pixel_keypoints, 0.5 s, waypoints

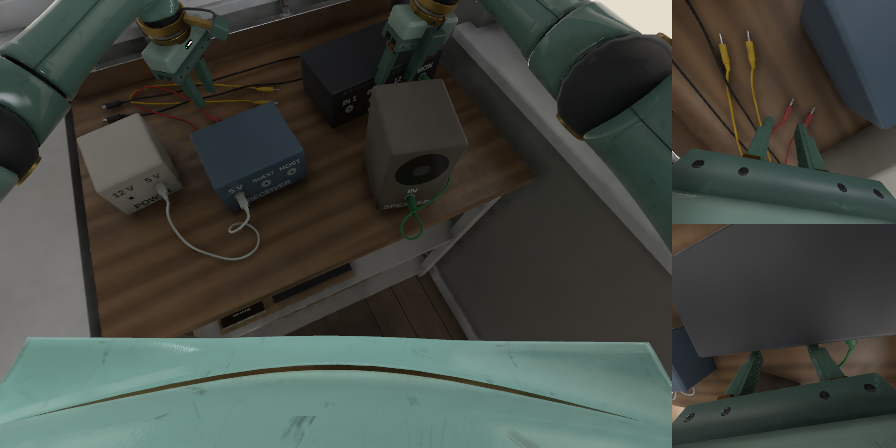R 113 -282 589, -26 42 87, 84 -35 41, 62. L -254 -251 594, 3 40 92, -32 87 -37, 31. Base. Head 0 66. Camera 1287, 0 -41 -91

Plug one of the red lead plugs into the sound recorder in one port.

R593183487542283490576273491 L347243565365337552380311551 B500500500
